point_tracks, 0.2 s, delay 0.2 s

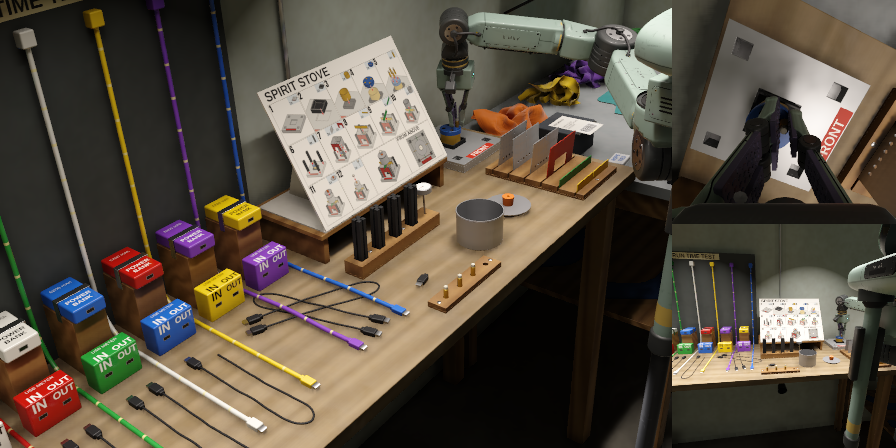R 304 -268 1970, 13 77 62, 95 8 -30, 8. Base. Camera 1703, -8 -87 -49
0: (454.7, 73.6, 1.895)
1: (450.8, 116.0, 1.974)
2: (461.8, 116.4, 1.966)
base: (0.000, 0.000, 0.000)

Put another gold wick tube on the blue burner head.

0: (454.7, 73.5, 1.895)
1: (447.9, 115.8, 1.976)
2: (464.8, 116.5, 1.964)
